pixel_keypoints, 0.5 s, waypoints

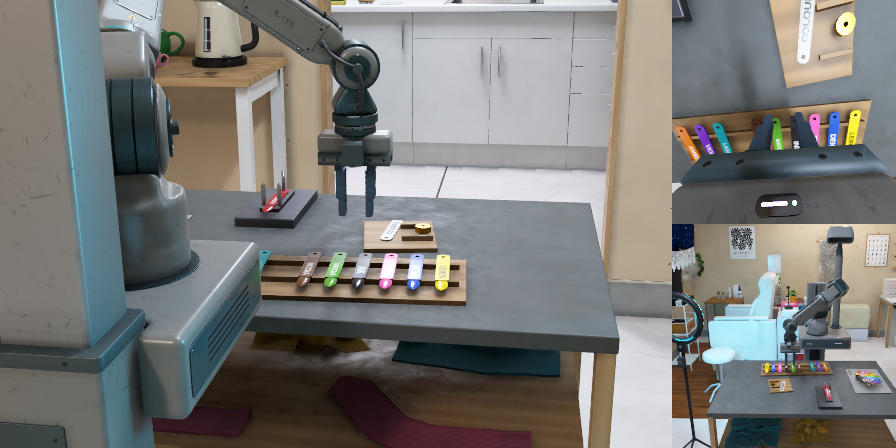R 32 -25 1479, 2 95 30, 99 3 -15, 31. Base. Camera 508, -2 -95 -30

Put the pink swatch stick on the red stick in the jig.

R551412446534528447568529448
